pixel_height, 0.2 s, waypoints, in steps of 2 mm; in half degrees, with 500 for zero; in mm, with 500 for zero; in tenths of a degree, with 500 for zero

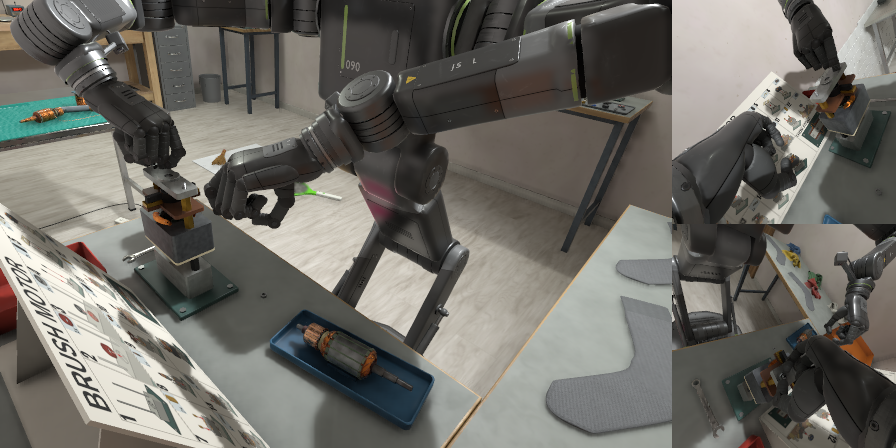R -270 281 595, -1 100 0, 98 1 -18, 5, tips 17 33 106, 18 59 108, 6 45 63, -10 43 56, -22 42 51. L -106 284 453, -30 95 -6, 93 31 18, 10, tips 17 -29 106, 18 -65 108, 6 -43 74, -10 -40 66, -21 -39 59. Base. Camera 1303, 3 52 85, 100 -6 0

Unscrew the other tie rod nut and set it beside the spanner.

R153169511499556499503t500498501i499503500m500499504r500499502l500500502 L240223509500500500501t500501500i500500500m500500500r500500500l500500500 B500500500
